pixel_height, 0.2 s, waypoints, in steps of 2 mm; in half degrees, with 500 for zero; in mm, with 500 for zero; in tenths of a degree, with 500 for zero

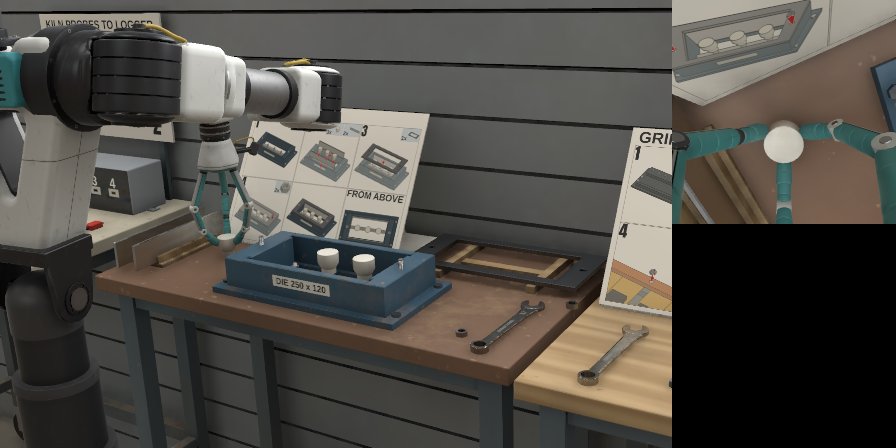R -257 582 1787, 0 100 0, 3 0 -100, 33, tips 0 -24 199, 20 12 199, -19 11 199. Base. Camera 1467, -2 30 95, 100 6 0

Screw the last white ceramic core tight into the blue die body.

R225234445500500500485t500508498i491494497m509495497 B500500500
